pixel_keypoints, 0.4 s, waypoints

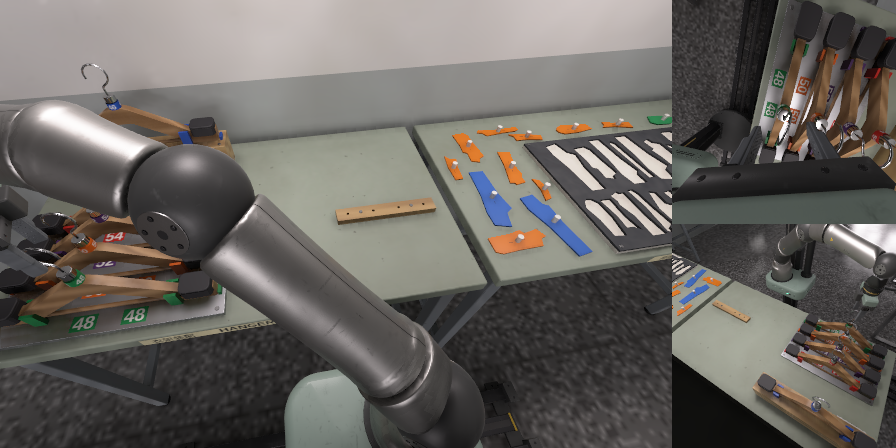R -476 44 472, 0 61 79, -51 -68 53, 62. Base. Camera 626, 0 -62 -79

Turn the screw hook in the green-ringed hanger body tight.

R134464501225542544176538460 B500500500
